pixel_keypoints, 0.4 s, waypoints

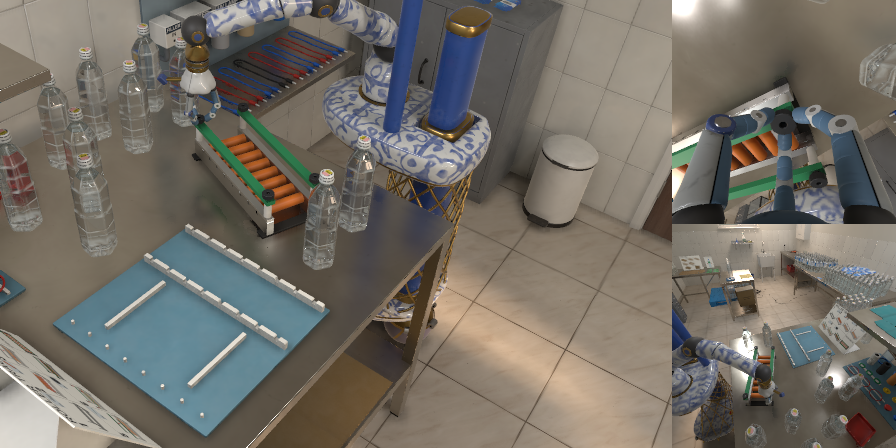R -373 -292 1901, -10 75 65, 36 -58 73, 23, tips 0 -20 146, 17 9 146, -16 11 146. Base. Camera 1200, 9 -75 -66

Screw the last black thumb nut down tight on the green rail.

R362280498359343500366334497t500499500i501500500m499500500 B500500500
